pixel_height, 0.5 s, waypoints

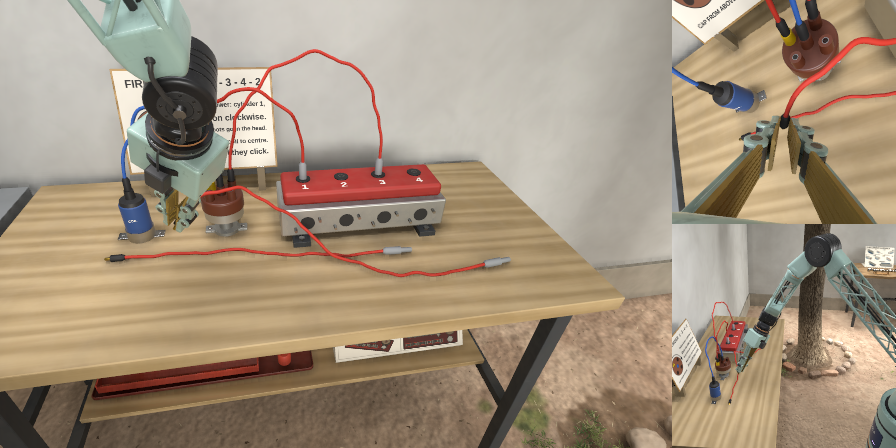R -291 443 634, -31 87 38, 87 43 -26, 14. Base. Camera 569, 2 58 82, 100 -3 0

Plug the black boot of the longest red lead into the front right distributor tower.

R210184169539469467486 B500500500
